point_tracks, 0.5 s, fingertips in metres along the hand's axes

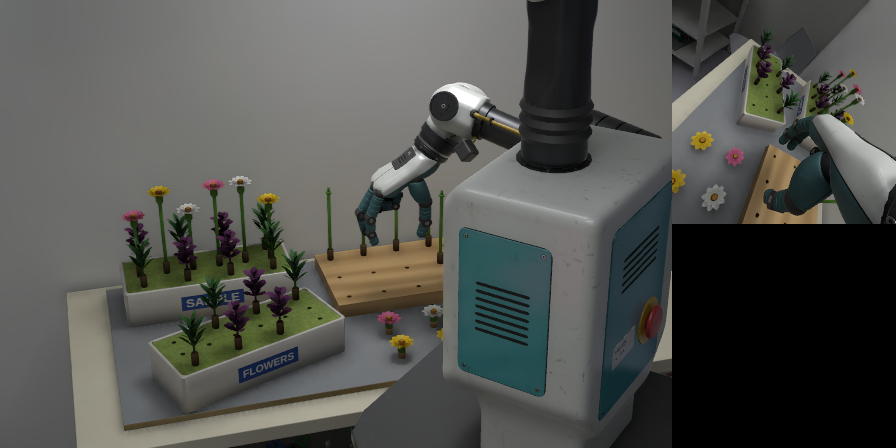R 97 13 1765, 3 89 46, -99 10 -12, 62, tips 14 8 124, 24 86 125, 6 85 126, -10 41 66, -22 39 59. Base. Camera 989, -2 -89 -46
0: (396.1, 162.0, 1.710)
1: (421.9, 229.0, 1.770)
2: (370.8, 234.0, 1.760)
3 thumb: (0.014, 0.008, 0.124)
4 index: (0.024, 0.086, 0.125)
5 middle: (0.006, 0.085, 0.126)
6 ring: (-0.010, 0.041, 0.066)
7 little: (-0.022, 0.039, 0.059)
base: (0.000, 0.000, 0.000)

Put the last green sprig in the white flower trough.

0: (450.8, 149.7, 1.775)
1: (471.8, 212.8, 1.842)
2: (426.0, 221.5, 1.818)
4 index: (0.024, 0.085, 0.125)
5 middle: (0.006, 0.086, 0.126)
6 ring: (-0.010, 0.041, 0.065)
7 little: (-0.022, 0.040, 0.059)
